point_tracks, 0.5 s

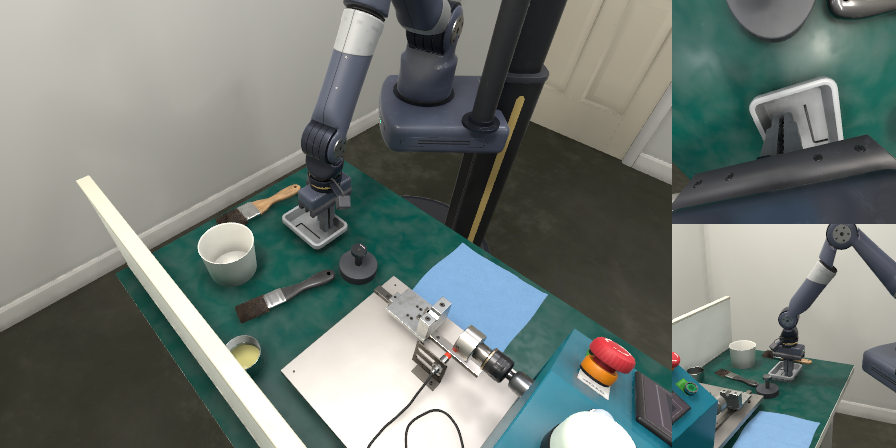R -22 0 918, 0 69 72, -73 49 -47, 4. Camera 681, 0 -69 -72
0: (324.1, 182.8, 0.832)
1: (329.3, 220.6, 0.924)
2: (321.3, 225.8, 0.912)

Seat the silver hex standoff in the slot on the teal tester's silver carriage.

0: (337.3, 156.2, 0.771)
1: (334.9, 203.6, 0.855)
2: (327.9, 207.1, 0.843)
